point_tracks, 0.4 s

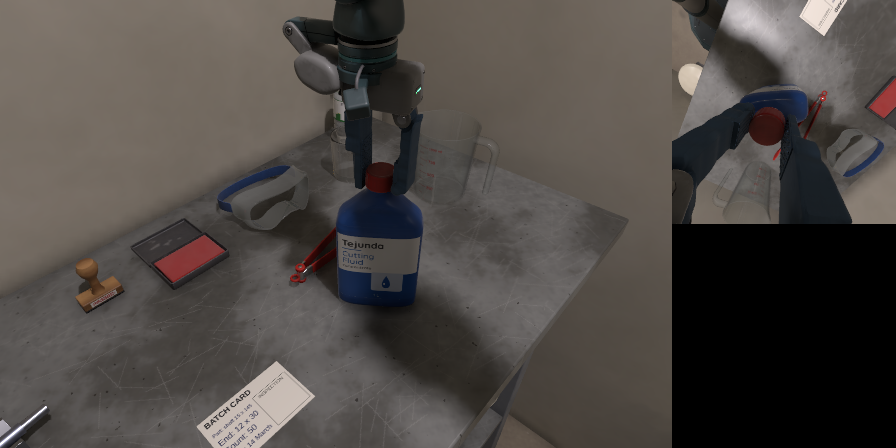R 40 -62 602, 4 78 62, -88 -27 40, 38. Camera 548, -3 -77 -63
0: (366.6, 84.7, 0.527)
1: (387.2, 180.2, 0.590)
2: (346.7, 169.8, 0.613)

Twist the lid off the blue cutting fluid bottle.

0: (368.2, 95.9, 0.518)
1: (373.8, 184.0, 0.596)
2: (359.3, 187.5, 0.591)
